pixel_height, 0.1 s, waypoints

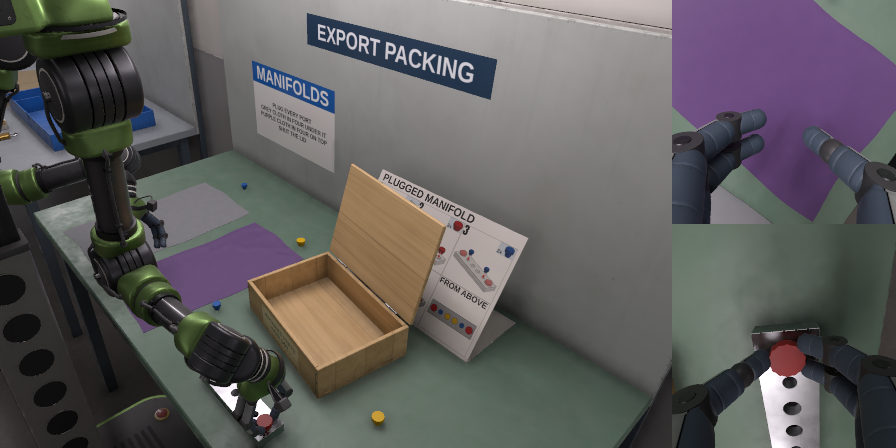R -125 832 627, 0 100 0, -75 0 -66, 21, tips 0 -19 145, 12 19 146, -12 20 146. L -456 766 1082, 36 93 -5, -31 7 -95, 30, tips 0 24 146, 12 -22 146, -12 -23 147. Base. Camera 871, 0 54 84, 100 -1 0

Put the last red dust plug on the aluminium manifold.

R265418038500499500486t500511496i500492497m500490496 L152247105500500500499t500500500i500500500m500500500 B500500500
